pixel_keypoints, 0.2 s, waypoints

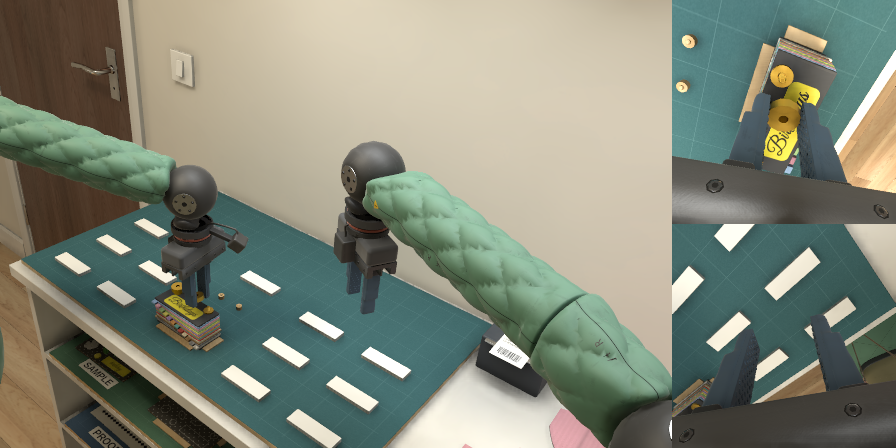R 38 110 977, -6 86 51, 39 49 -78, 42. L -247 127 1137, -5 86 51, -51 42 -75, 22. Camera 1606, 6 -86 -51

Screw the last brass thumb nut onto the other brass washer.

R531505500515588500532623500 L349528508346619509360604506
